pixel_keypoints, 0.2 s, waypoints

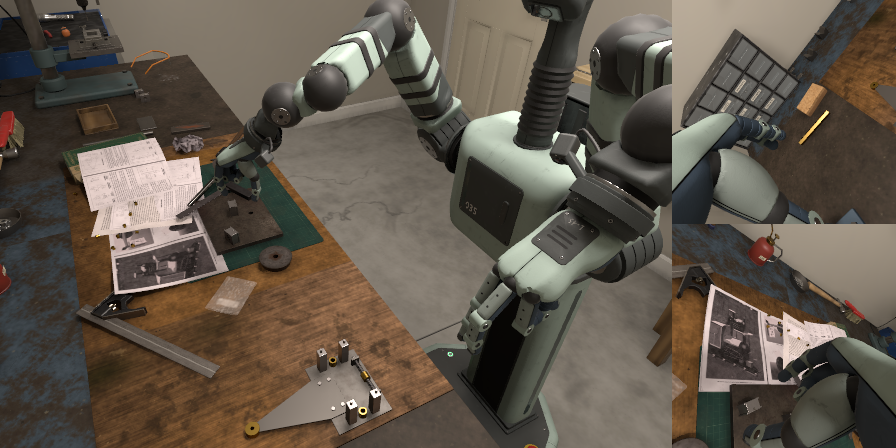R -177 -57 845, 0 80 60, -95 -18 24, 31, tips 13 9 105, 13 69 106, 6 36 62, -8 34 56. L 165 89 431, 0 80 60, 90 -27 36, 81, tips 13 11 103, 20 -89 104, 5 -89 105, -9 -33 55. Base. Camera 1544, 0 -80 -60

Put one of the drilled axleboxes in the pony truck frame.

R391374552409464544390453551t500506500i500494500m499500500r500500499 L710485500t500500500i500500500m500500500r500500500 B500500500
